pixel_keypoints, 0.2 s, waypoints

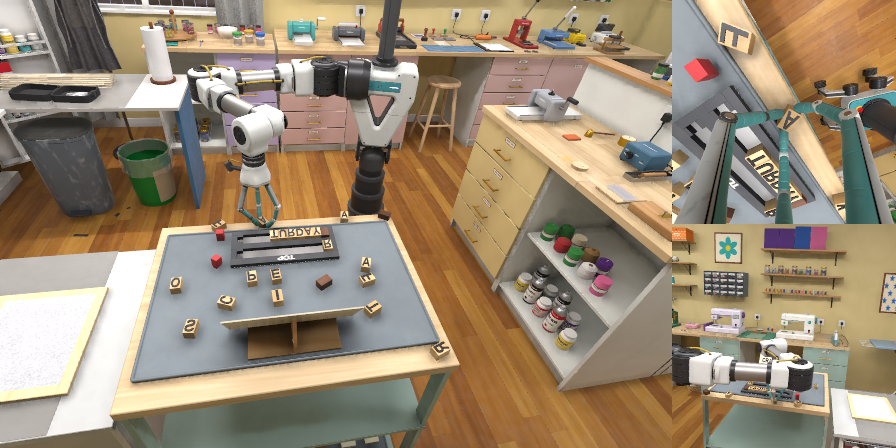R -228 -7 1097, -6 77 63, 76 -37 53, 27, tips 0 -7 198, 22 12 199, -24 14 199. Base. Camera 721, 6 -77 -63

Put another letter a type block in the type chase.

R420445500418498504428492497t500502499i494497499m506497499 B500501500
